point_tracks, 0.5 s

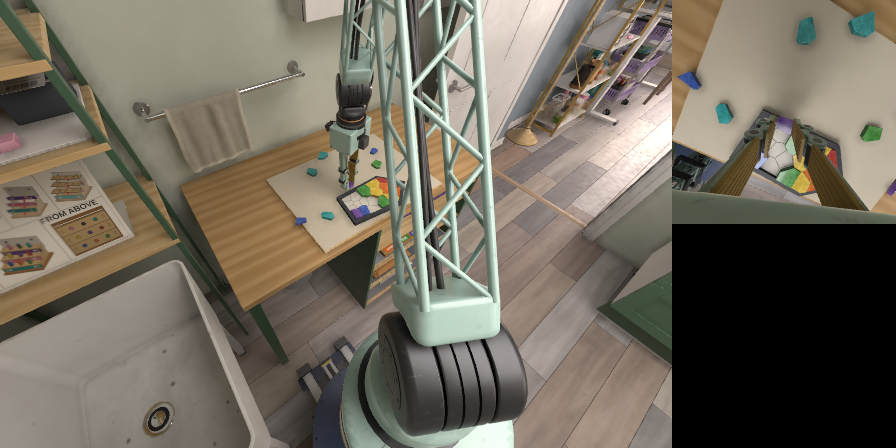R 45 -163 1034, 0 61 79, 57 -65 50, 33. Base. Camera 784, 0 -63 -77
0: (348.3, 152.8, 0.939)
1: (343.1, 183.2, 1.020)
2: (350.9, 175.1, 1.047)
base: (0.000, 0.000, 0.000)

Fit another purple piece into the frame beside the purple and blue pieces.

0: (353.8, 169.7, 0.900)
1: (348.0, 198.7, 0.985)
2: (355.6, 193.4, 1.002)
